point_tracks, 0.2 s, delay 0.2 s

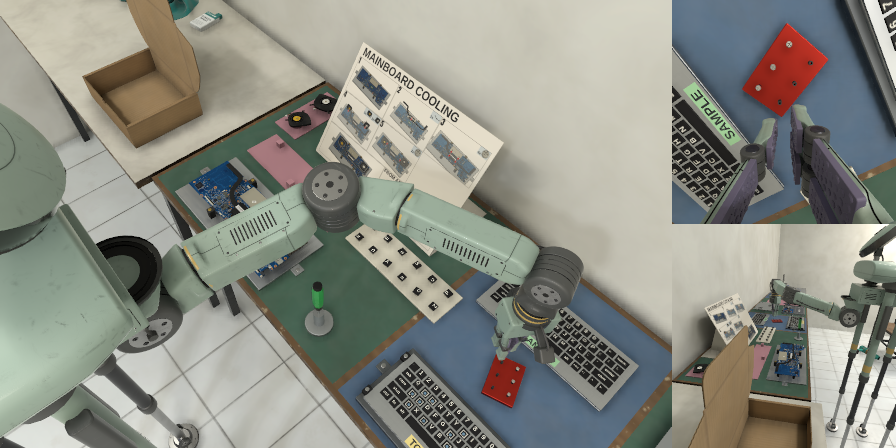R 316 223 947, -1 59 81, -99 11 -10, 12. Base. Camera 974, 0 -59 -81
0: (525.8, 314.5, 0.851)
1: (513.8, 342.3, 0.949)
2: (497.2, 344.6, 0.946)
base: (0.000, 0.000, 0.000)

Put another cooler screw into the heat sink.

0: (539.9, 332.6, 0.865)
1: (527.9, 358.3, 0.962)
2: (511.3, 360.2, 0.960)
